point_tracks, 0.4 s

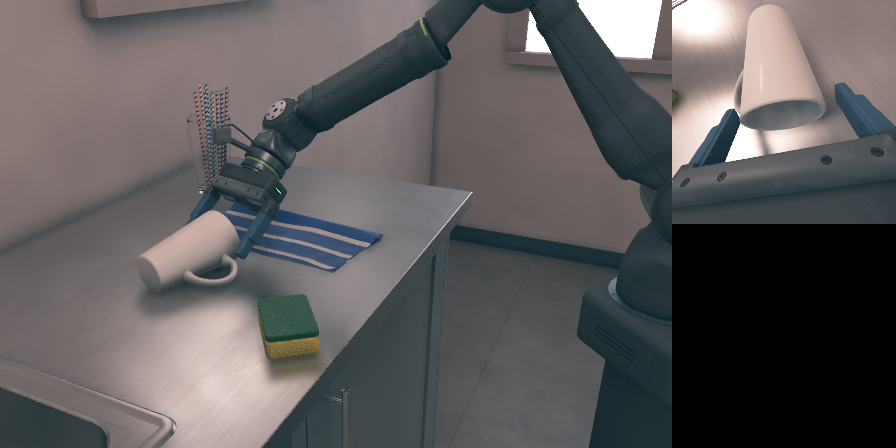R -184 23 989, -49 82 -29, -77 -25 59, 110. Camera 446, 0 -92 -39
0: (256.1, 175.1, 1.023)
1: (244.3, 249.5, 0.950)
2: (188.2, 227.2, 1.027)

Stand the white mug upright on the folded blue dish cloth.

0: (255.9, 175.5, 1.023)
1: (234.8, 246.2, 0.962)
2: (196.0, 230.8, 1.014)
